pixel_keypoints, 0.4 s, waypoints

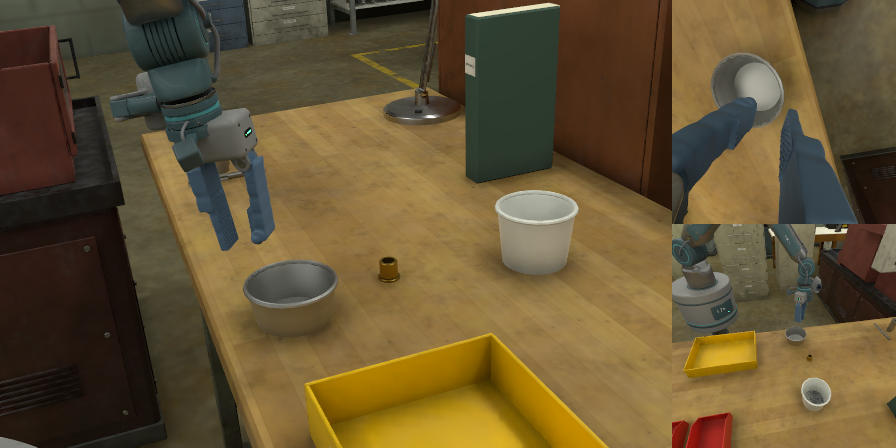R -125 14 907, 22 89 40, -93 7 36, 31. Camera 491, -7 -90 -42

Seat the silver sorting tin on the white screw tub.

R385457533
